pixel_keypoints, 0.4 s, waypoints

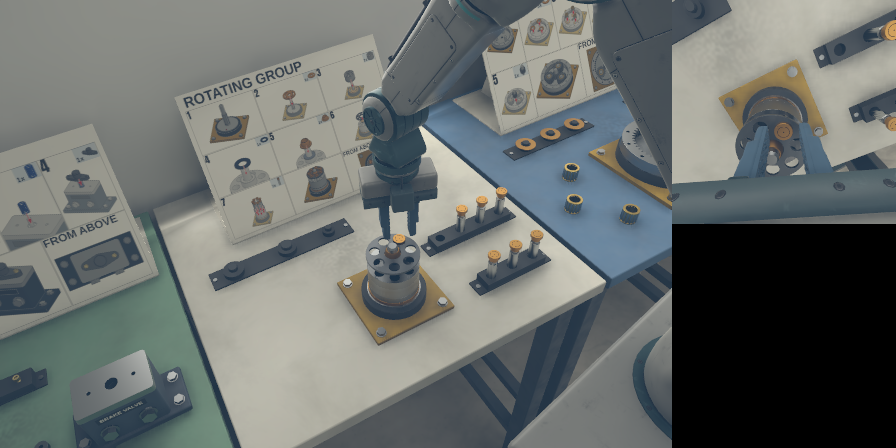R 102 7 858, 11 71 69, 99 -15 1, 31. Camera 746, -10 -72 -69

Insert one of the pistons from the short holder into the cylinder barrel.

R608398468589496467619484474
